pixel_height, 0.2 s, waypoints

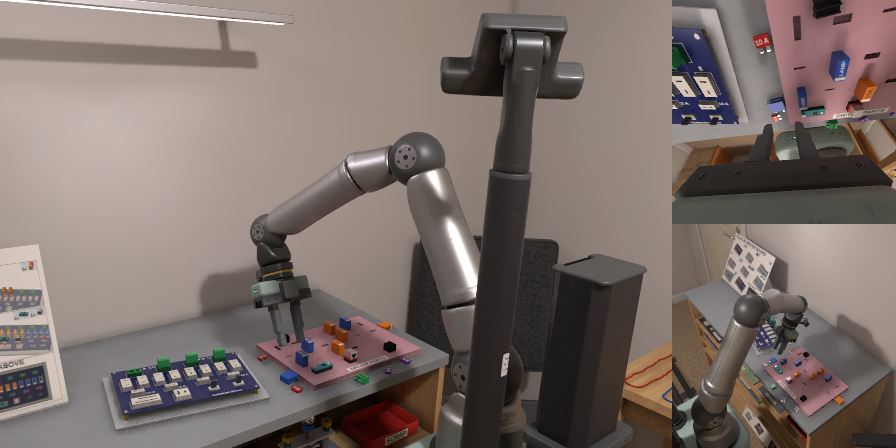R -67 543 1161, 26 88 -39, 83 0 56, 31. Base. Camera 625, 1 25 97, 100 -4 0

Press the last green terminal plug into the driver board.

R321340083512493508500 B500500500
